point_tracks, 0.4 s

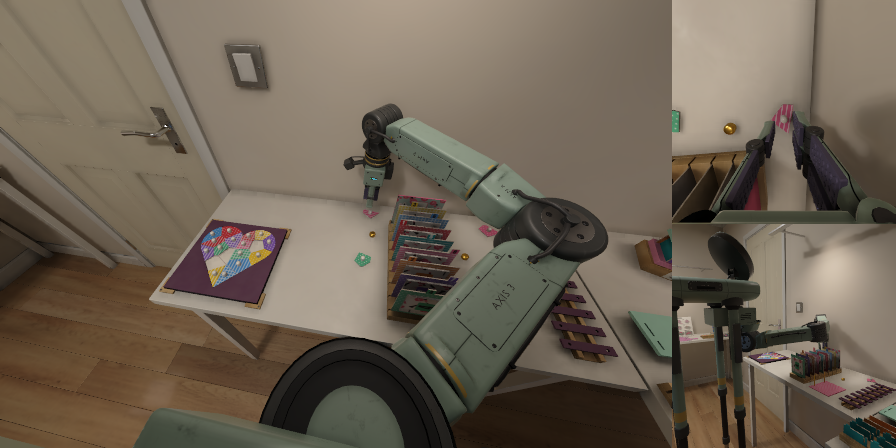R 107 -78 699, 1 60 80, 20 -79 58, 22. Base. Head 10 48. Camera 538, 0 -67 -74
0: (374.2, 167.4, 0.603)
1: (368.6, 202.9, 0.687)
2: (370.1, 193.1, 0.711)
base: (0.000, 0.000, 0.000)
head: (0.175, 0.836)

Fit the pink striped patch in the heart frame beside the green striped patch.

0: (375.4, 174.2, 0.622)
1: (370.2, 207.9, 0.707)
2: (371.2, 198.1, 0.731)
